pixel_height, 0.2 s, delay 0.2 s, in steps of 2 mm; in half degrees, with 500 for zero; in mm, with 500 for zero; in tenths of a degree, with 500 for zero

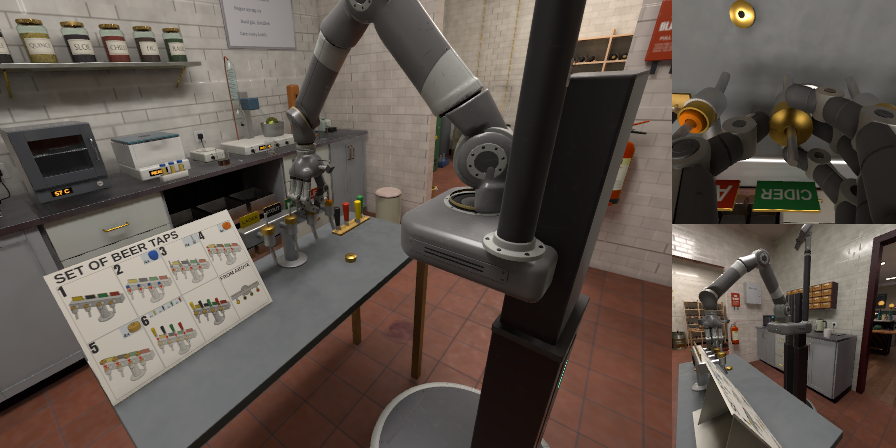R -104 380 986, 0 100 0, -66 0 -75, 33, tips 0 -24 175, 30 9 173, 0 33 179, -30 10 173. Base. Camera 1392, -3 42 91, 100 6 0

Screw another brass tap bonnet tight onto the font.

R310205506500596499485t500527487i500500500m500473493r500500500 B500500500
